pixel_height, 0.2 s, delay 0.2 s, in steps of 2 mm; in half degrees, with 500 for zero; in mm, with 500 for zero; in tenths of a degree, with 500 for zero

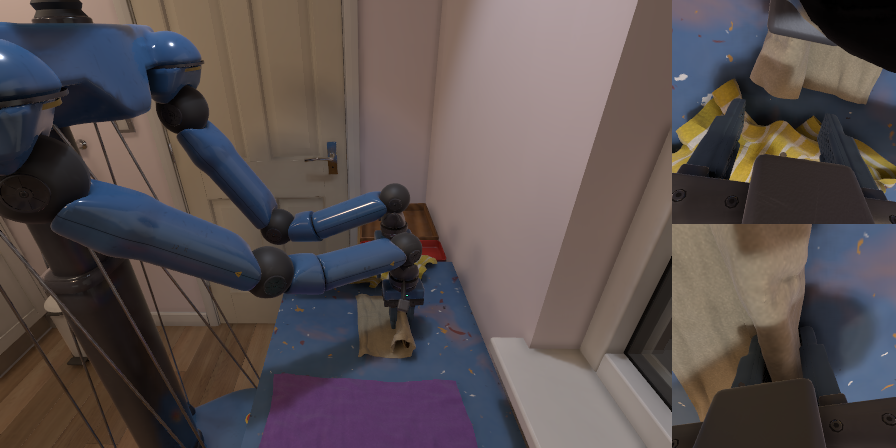R 136 668 671, -1 100 -1, 100 1 2, 29. L 129 596 792, 0 100 0, -100 0 -3, 66. Base. Camera 1504, -2 48 87, 100 5 0

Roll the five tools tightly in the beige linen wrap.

R400320418500500500499 L391270454
